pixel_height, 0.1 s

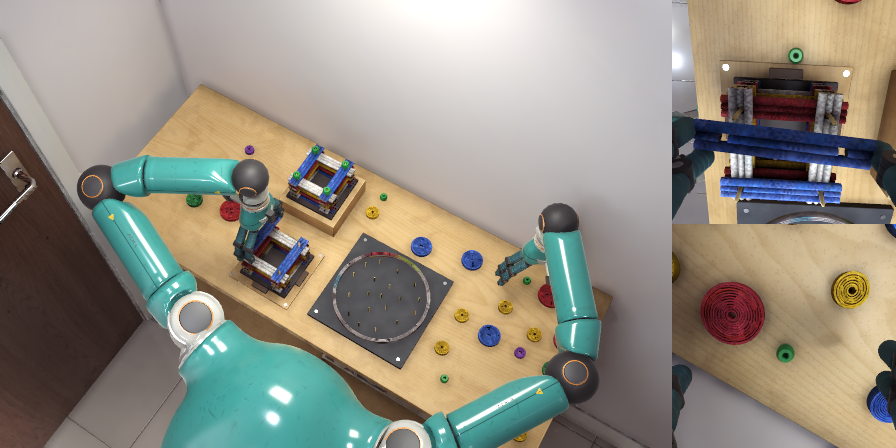R 400 1545 714, 0 100 0, -99 0 -10, 126, tips 0 -74 146, 12 72 147, -12 73 146. L -192 1489 784, -1 100 -1, 54 1 84, 110, tips 0 66 146, 12 -66 146, -12 -57 148. Base. Camera 1612, -2 88 48, 100 2 0

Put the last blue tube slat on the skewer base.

R532272065500500500482t500512500i500489500m500488500 L260234116501496500485t500492502i500514503m500499500 B500500500
